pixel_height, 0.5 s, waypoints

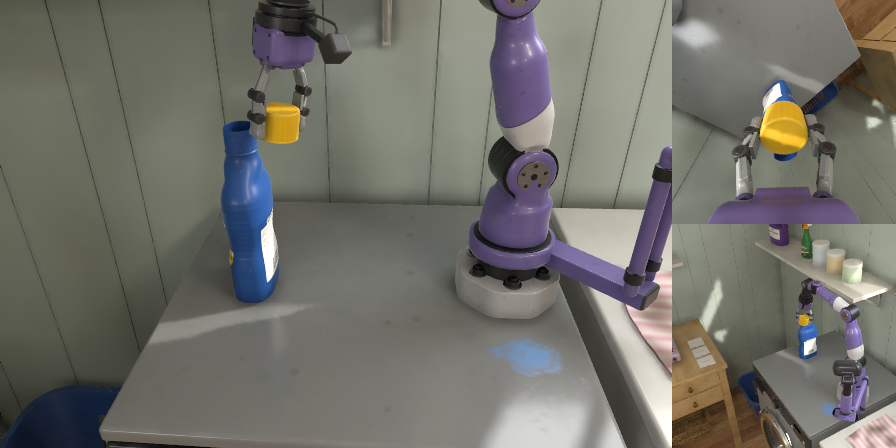R -77 241 659, -15 99 -2, -73 -12 -67, 48. Camera 529, -1 50 86, 100 3 0

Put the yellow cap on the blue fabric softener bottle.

R251113287503492501491
